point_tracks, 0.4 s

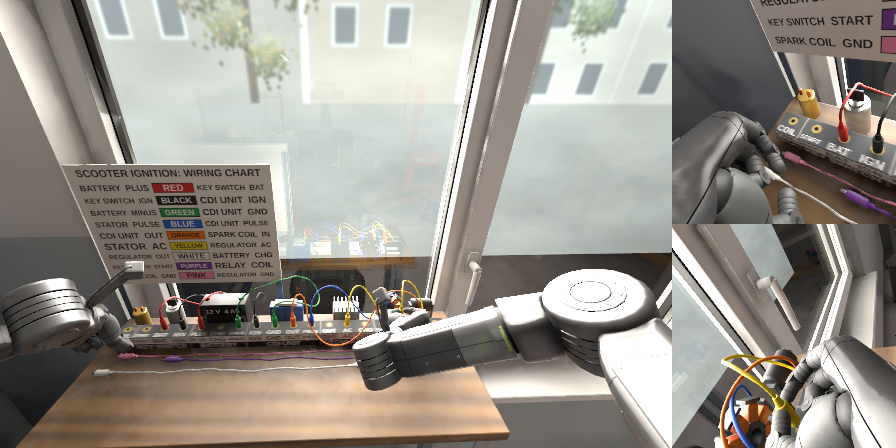R 159 213 656, -7 1 100, 100 -5 7, 1, tips 18 34 106, 19 57 108, 7 44 65, -10 42 58, -22 41 53. L -414 232 522, 15 78 61, 81 26 -53, 6, tips 18 -32 106, 18 -63 108, 6 -44 74, -10 -40 66, -21 -39 59. Base. Camera 547, 0 -90 -43
0: (418.7, 328.6, 0.536)
1: (395.5, 310.0, 0.655)
2: (404.0, 309.4, 0.657)
3: (0.018, 0.034, 0.106)
4: (0.019, 0.057, 0.108)
5: (0.007, 0.044, 0.065)
6: (-0.010, 0.042, 0.058)
7: (-0.022, 0.041, 0.053)
10: (78.1, 305.2, 0.449)
11: (125.9, 344.8, 0.515)
12: (120.7, 338.3, 0.529)
13: (0.018, -0.032, 0.106)
14: (0.018, -0.063, 0.108)
15: (0.006, -0.044, 0.074)
16: (-0.010, -0.040, 0.066)
17: (-0.021, -0.039, 0.059)
base: (0.000, 0.000, 0.000)

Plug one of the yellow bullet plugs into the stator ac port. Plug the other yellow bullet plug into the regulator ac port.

0: (418.7, 328.6, 0.536)
1: (395.8, 310.0, 0.655)
2: (403.8, 309.5, 0.656)
3: (0.018, 0.038, 0.105)
4: (0.019, 0.054, 0.106)
7: (-0.021, 0.040, 0.052)
10: (31.5, 299.1, 0.444)
11: (72.4, 349.3, 0.496)
12: (70.4, 341.5, 0.511)
14: (0.018, -0.062, 0.108)
